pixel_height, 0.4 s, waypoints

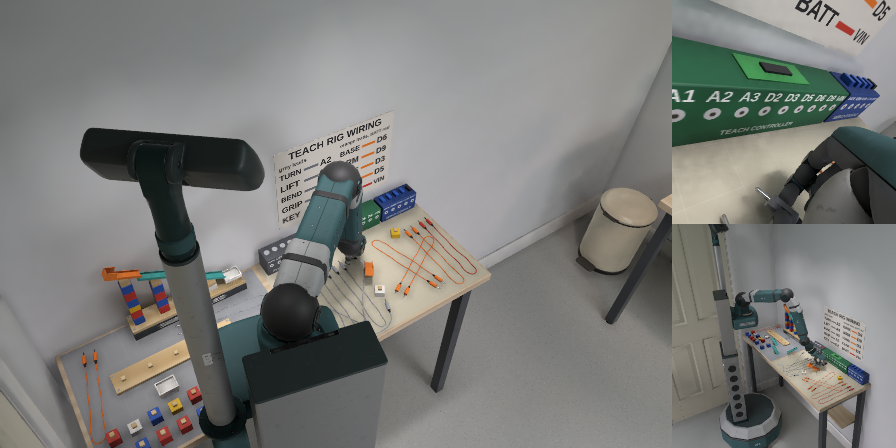R 71 1435 1249, -11 99 5, 44 1 90, 0, tips 17 35 105, 19 55 107, 7 46 63. Base. Camera 1449, 1 71 70, 100 -1 0

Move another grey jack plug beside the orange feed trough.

R352261000501501500501t503508497i502492495m500500500 B500500500
